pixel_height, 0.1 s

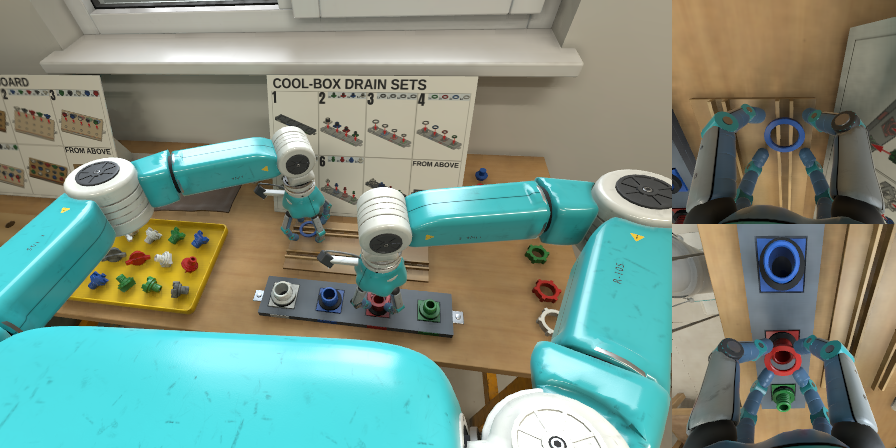R 33 575 295, -1 100 2, 81 -1 58, 35, tips 0 -25 123, 24 0 123, 0 23 123, -25 0 123. L -106 608 482, 0 100 0, -58 0 81, 57, tips 0 35 123, 35 0 123, 0 -35 123, -35 0 123. Base. Camera 630, -6 78 63, 100 8 0

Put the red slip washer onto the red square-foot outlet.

R378296048500500500485t500504498i491500497m500494498r507500498 L308227020500500500501t500500500i500500500m500500500r500500500 B500500500
